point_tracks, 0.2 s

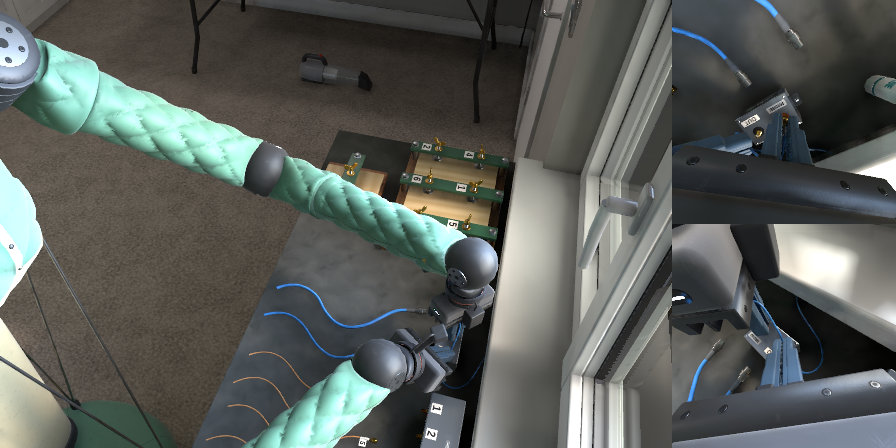R 204 241 1177, 65 6 76, 59 59 -55, 1. L 227 207 1218, 0 68 74, 87 -37 34, 7. Camera 1931, 0 -68 -73
0: (408.8, 359.9, 1.086)
1: (441.0, 349.2, 1.183)
2: (448.7, 357.1, 1.171)
10: (462.4, 293.7, 1.129)
11: (458.9, 327.8, 1.222)
12: (447.4, 333.9, 1.213)

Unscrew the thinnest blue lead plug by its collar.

0: (408.8, 360.1, 1.086)
1: (440.9, 349.4, 1.183)
2: (448.7, 357.3, 1.171)
10: (462.6, 293.7, 1.129)
11: (461.2, 326.9, 1.224)
12: (445.4, 335.0, 1.211)
